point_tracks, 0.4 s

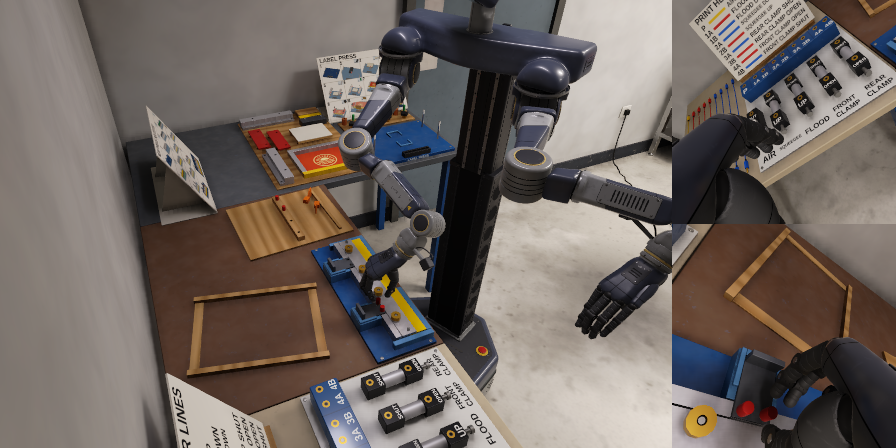R 117 185 1301, 2 80 60, -99 10 -10, 24, tips 16 28 125, 24 66 125, 6 66 125, -10 40 66, -22 39 59. L 536 182 982, 1 80 60, 91 -26 33, 96, tips 15 12 123, 21 -106 124, 4 -106 125, -13 -107 122, -28 -104 102. Base. Camera 1014, -1 -80 -60
0: (381.0, 258.7, 1.229)
1: (387.2, 292.0, 1.304)
2: (371.1, 293.8, 1.299)
3: (0.016, 0.028, 0.125)
4: (0.024, 0.066, 0.125)
5: (0.006, 0.066, 0.125)
6: (-0.010, 0.040, 0.066)
7: (-0.022, 0.039, 0.059)
10: (624.1, 269.4, 0.910)
11: (624.2, 304.8, 1.001)
12: (581.7, 323.2, 0.964)
13: (0.015, 0.012, 0.123)
14: (0.021, -0.106, 0.124)
15: (0.004, -0.106, 0.125)
16: (-0.013, -0.107, 0.122)
17: (-0.028, -0.104, 0.102)
base: (0.000, 0.000, 0.000)

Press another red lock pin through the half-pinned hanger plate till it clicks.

0: (380.9, 258.8, 1.230)
1: (385.1, 292.3, 1.304)
2: (372.8, 293.7, 1.300)
3: (0.015, 0.033, 0.125)
4: (0.024, 0.061, 0.125)
5: (0.006, 0.061, 0.125)
6: (-0.010, 0.041, 0.065)
7: (-0.021, 0.039, 0.058)
10: (624.2, 269.5, 0.910)
11: (624.3, 304.9, 1.001)
12: (581.8, 323.4, 0.963)
